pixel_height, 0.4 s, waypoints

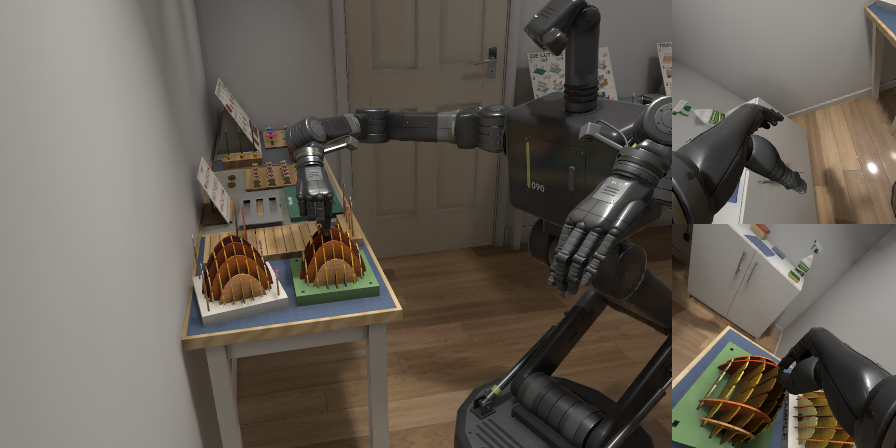R -50 488 1092, 2 99 -16, 16 -16 -97, 0, tips 16 38 124, 17 50 125, 7 45 63, -11 43 56, -22 42 51. L 340 399 710, 0 100 0, 87 0 49, 96, tips 15 12 123, 21 -106 124, 4 -106 125, -13 -107 122, -28 -104 102. Base. Camera 629, -2 40 92, 100 5 0

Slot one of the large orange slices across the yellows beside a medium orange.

R324226147t501497500i500502501m500499501r500500500l500500500 L585267230500500500500 B500500500
